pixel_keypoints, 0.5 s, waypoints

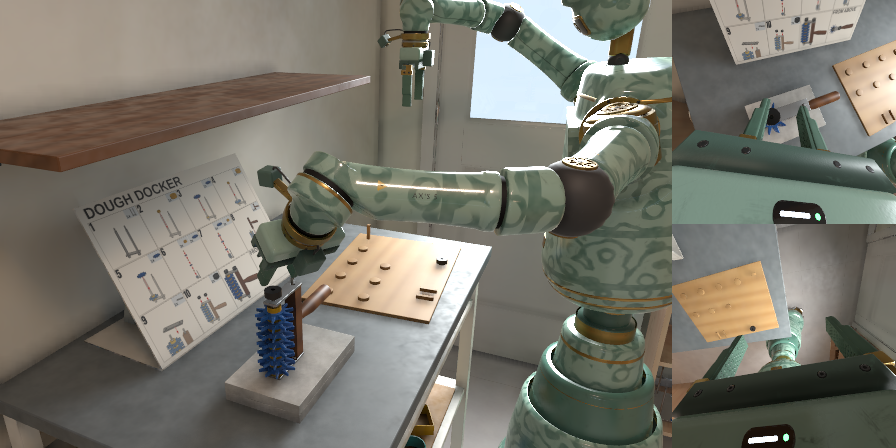R 190 -311 1337, 1 93 36, 36 -34 87, 110. L -83 71 791, -35 53 77, 83 -20 52, 38. Base. Camera 552, -1 -93 -36

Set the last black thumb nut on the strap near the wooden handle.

R577235500 L525472674533524653500528683 B500500500
